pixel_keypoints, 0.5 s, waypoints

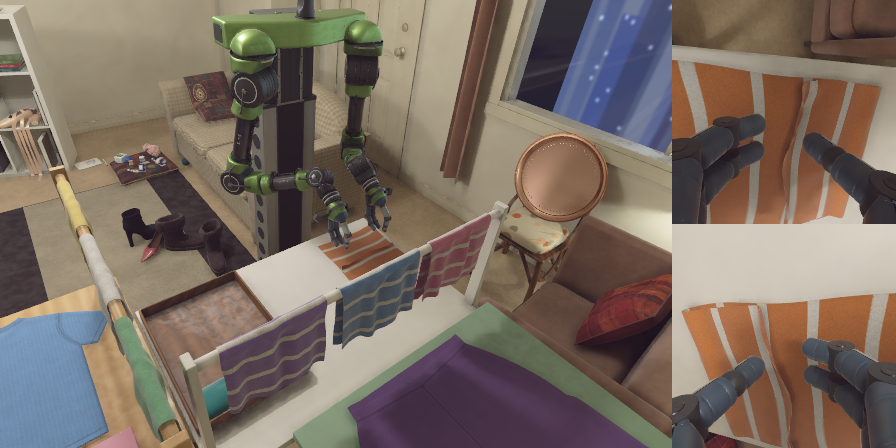R 22 65 1476, 18 93 33, -51 -20 84, 28, tips 0 -23 146, 12 22 147, -12 22 147. L 162 10 1562, 17 93 33, 58 18 -79, 28, tips 0 23 146, 12 -22 147, -12 -22 147. Base. Camera 1004, 5 -80 -59

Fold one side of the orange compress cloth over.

R496477522499525544491511542t500501500i500500500m500500500 L534456522535500544527491538t500499500i500500500m500501500 B500500500
